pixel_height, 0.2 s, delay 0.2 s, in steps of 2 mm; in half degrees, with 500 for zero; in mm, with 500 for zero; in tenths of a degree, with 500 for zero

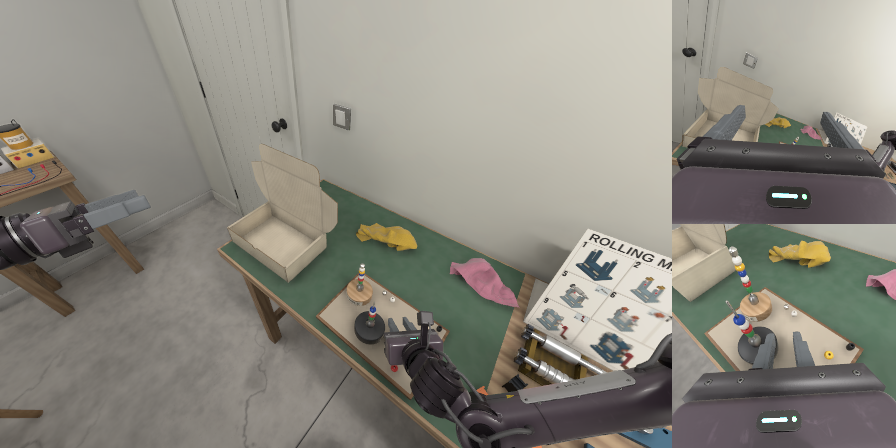R 154 612 295, -6 59 80, 100 0 7, 25. L -339 268 344, 70 7 71, 68 -37 -63, 110. Base. Camera 1538, 0 68 73, 100 0 0

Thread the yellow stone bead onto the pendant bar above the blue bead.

R420328441498502500500 L134199635 B500500500
